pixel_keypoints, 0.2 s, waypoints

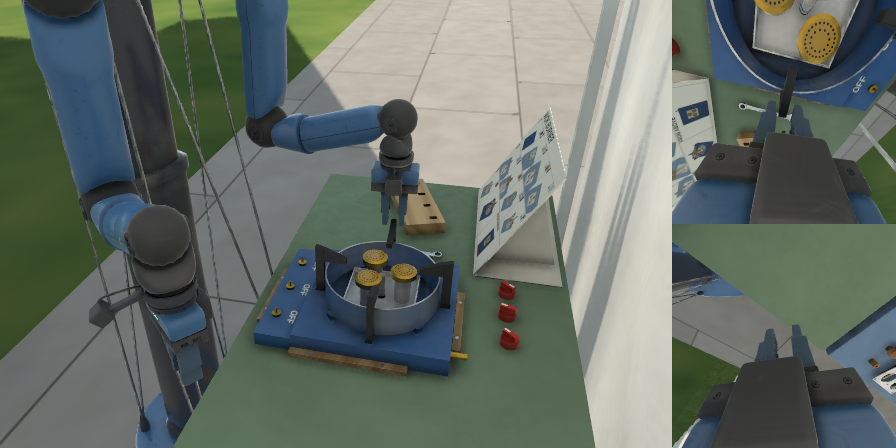R -214 205 799, 2 86 52, 59 41 -70, 24. L 124 -14 1195, 2 85 53, -98 -8 17, 24. Base. Camera 768, -1 -85 -52

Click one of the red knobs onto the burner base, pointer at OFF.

R336614498345698499357725499 L559402492546479488566477496 B500500499
